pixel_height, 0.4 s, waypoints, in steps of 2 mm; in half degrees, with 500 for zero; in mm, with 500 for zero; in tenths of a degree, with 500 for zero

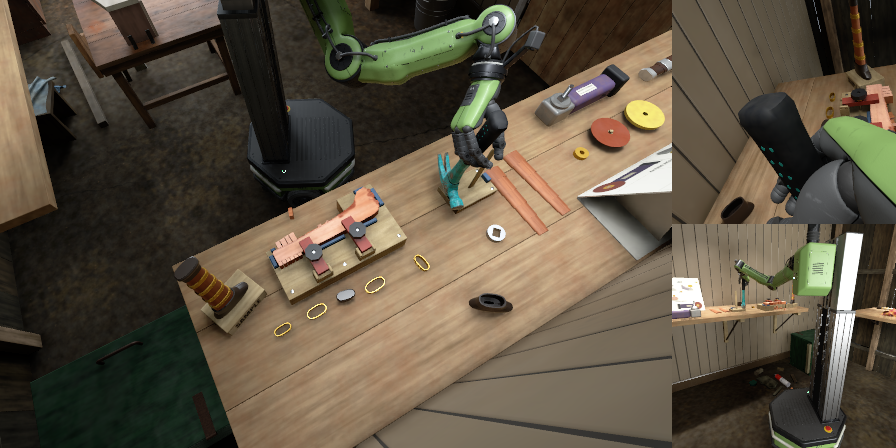R 290 564 407, 48 64 -60, -84 16 -51, 12, tips 15 35 124, 21 62 125, 4 60 125, -12 62 122. Base. Camera 1623, -1 90 43, 100 1 0

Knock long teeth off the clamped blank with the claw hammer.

R492156530500499500502t500498501i500499500m500501500r500500500 B500500500
